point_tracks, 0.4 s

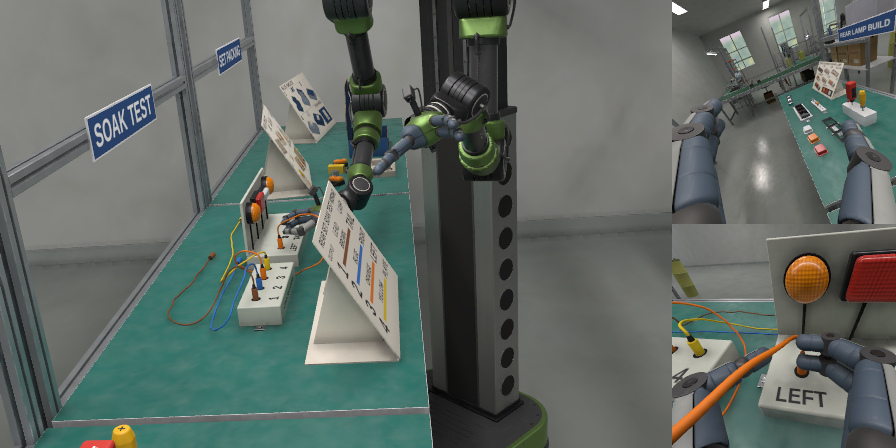R -142 15 2023, -94 35 2, -11 -34 93, 23, tips 0 -21 130, 12 20 130, -12 19 131. L 136 -124 1264, -22 40 -89, -83 40 38, 126, tips 0 75 145, 12 -74 147, -12 -74 147. Base. Camera 1556, -9 -94 -32
0: (324.0, 213.2, 2.021)
1: (282.3, 231.6, 2.003)
2: (281.6, 226.0, 2.043)
3: (0.000, -0.021, 0.130)
4: (0.012, 0.020, 0.130)
5: (-0.012, 0.019, 0.131)
10: (424.5, 127.9, 1.370)
11: (379.2, 167.3, 1.292)
12: (455.5, 128.9, 1.236)
13: (0.000, 0.075, 0.145)
14: (0.012, -0.074, 0.147)
15: (-0.012, -0.074, 0.147)
base: (0.000, 0.000, 0.000)

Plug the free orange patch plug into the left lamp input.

0: (313.7, 187.6, 1.990)
1: (277.4, 216.0, 1.970)
2: (277.3, 214.0, 2.013)
3: (0.000, -0.021, 0.129)
10: (425.1, 127.9, 1.370)
11: (379.8, 167.3, 1.291)
12: (456.2, 129.0, 1.235)
